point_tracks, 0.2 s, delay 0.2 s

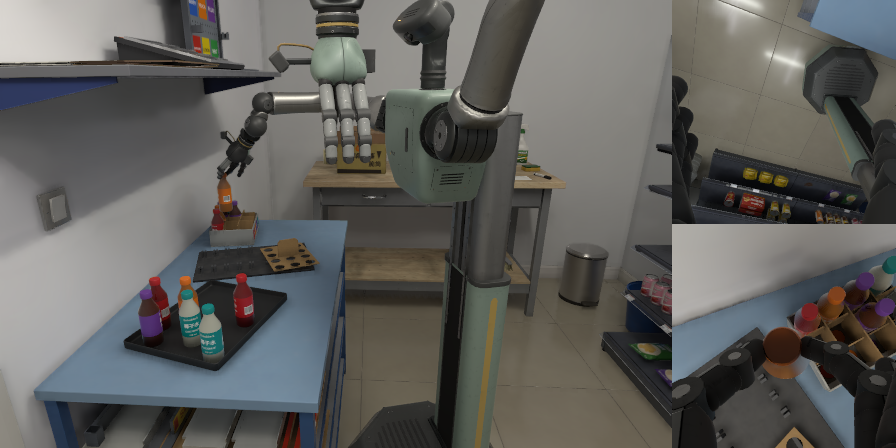R -414 -185 1591, -59 66 47, 35 -31 88, 20, tips 0 -21 144, 23 81 144, 0 17 146, -23 78 145. L 3 -120 645, 1 95 32, -18 -31 93, 126, tips 0 76 145, 23 -74 147, 0 -74 147, -23 -74 147. Base. Camera 636, -1 -95 -32
0: (238.9, 149.1, 1.535)
1: (219.9, 174.2, 1.574)
2: (226.2, 171.9, 1.609)
3: (0.000, -0.021, 0.144)
4: (0.023, 0.081, 0.144)
5: (0.000, 0.017, 0.146)
6: (-0.023, 0.078, 0.145)
10: (336.6, 57.1, 0.606)
11: (329.2, 136.7, 0.713)
12: (347.4, 150.6, 0.577)
13: (0.000, 0.076, 0.145)
14: (0.023, -0.074, 0.147)
15: (0.000, -0.074, 0.147)
16: (-0.023, -0.074, 0.147)
base: (0.000, 0.000, 0.000)

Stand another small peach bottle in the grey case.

0: (240.9, 145.1, 1.618)
1: (225.6, 168.0, 1.674)
2: (230.0, 166.8, 1.694)
3: (0.000, -0.005, 0.138)
5: (0.000, -0.007, 0.135)
10: (336.7, 57.0, 0.606)
11: (329.3, 136.6, 0.713)
12: (347.5, 150.4, 0.577)
